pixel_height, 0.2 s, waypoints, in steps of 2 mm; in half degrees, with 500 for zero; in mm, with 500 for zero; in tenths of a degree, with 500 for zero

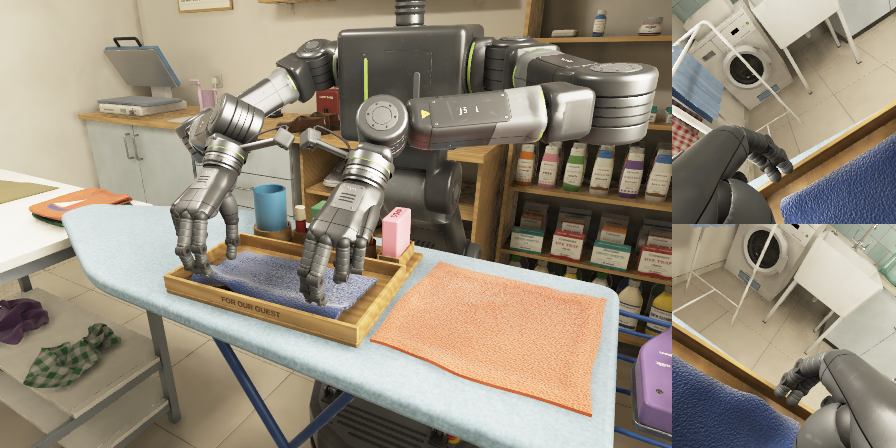R -186 301 615, 4 100 -8, -45 -6 -89, 49, tips 15 14 124, 24 78 125, 7 78 125, -10 40 66, -21 39 60. L -17 298 527, -9 100 -2, 45 5 89, 48, tips 15 -15 124, 23 -79 125, 6 -79 125, -10 -40 66, -21 -39 60. Base. Camera 1234, -1 37 93, 100 2 0

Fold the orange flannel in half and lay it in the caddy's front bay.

R232246477500501500502t500498500i500501500m500501500r500500500l500500500 L346269478500500500503t500501500i500499500m500499500r500500500l501500500 B500500500
